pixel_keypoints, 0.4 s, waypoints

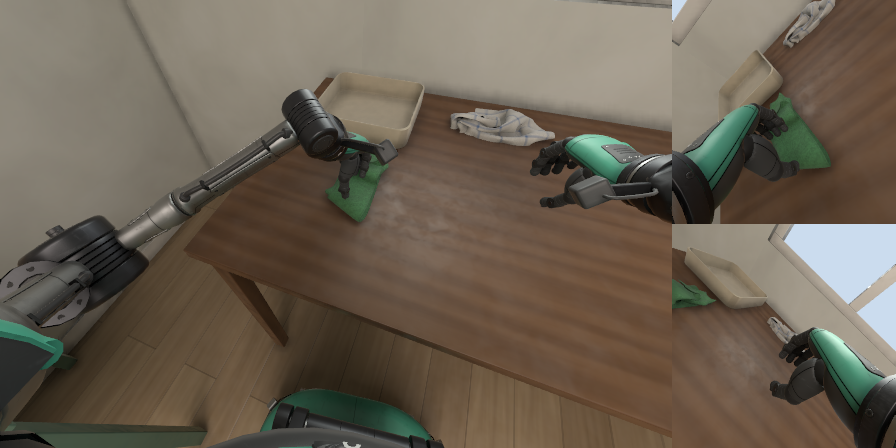R 340 -64 451, 4 29 96, 1 -96 29, 40, tips 15 20 124, 21 74 126, 4 74 125, -13 75 121, -28 77 109. L 35 -86 562, 3 59 81, -47 72 -51, 51, tips 15 -14 125, 21 -80 126, 4 -80 125, -12 -81 121, -28 -82 109. Base. Head 12 45. Camera 1268, -3 -60 -80

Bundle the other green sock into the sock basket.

R773378500709468499702414502t500500501m500501500l500500500 L516366496507459496522426496t500500500i500500500m500500500r500500500l500500500 B500500500
